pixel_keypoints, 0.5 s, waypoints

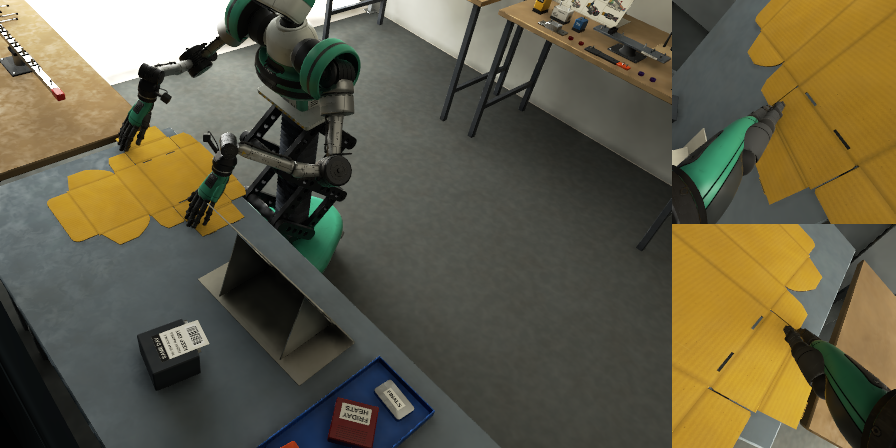R -625 -299 1961, 14 53 84, -74 62 -27, 29, tips 55 104 74, 27 143 96, 5 153 102, -17 145 97, -40 123 85. L -363 -61 1768, 13 54 83, 74 -61 28, 30, tips 56 -104 74, 27 -144 97, 4 -154 102, -18 -147 95, -39 -120 88. Base. Camera 2059, 12 -71 -70

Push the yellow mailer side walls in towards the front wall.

R301334502321364501313372504t500500500i500499501m500489511r500500500l500500501 L369437503387465502378475505t500500500i500500500m501512512r500500500l500498497 B494500500
